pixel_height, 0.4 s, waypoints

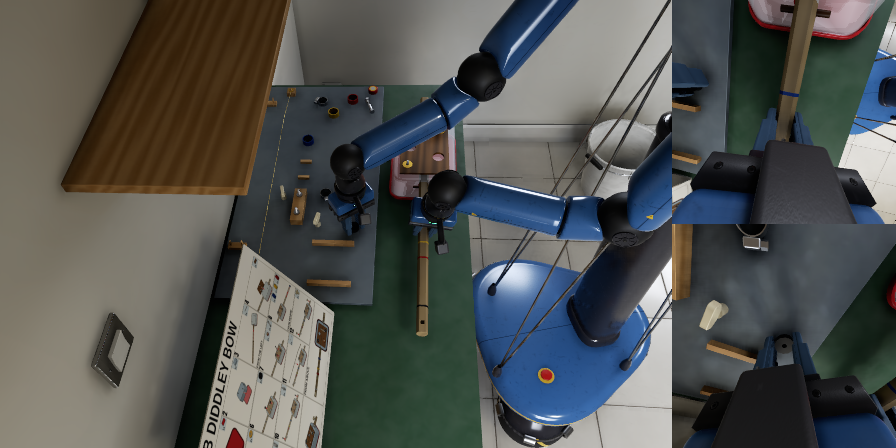R -43 1116 822, 0 100 0, 87 0 50, 25. L 118 1089 782, -14 95 28, 98 17 -10, 23. Base. Camera 1142, -6 80 59, 100 8 0

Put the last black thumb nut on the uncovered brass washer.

R358191130500447500495 L422228053500500500489 B500500500
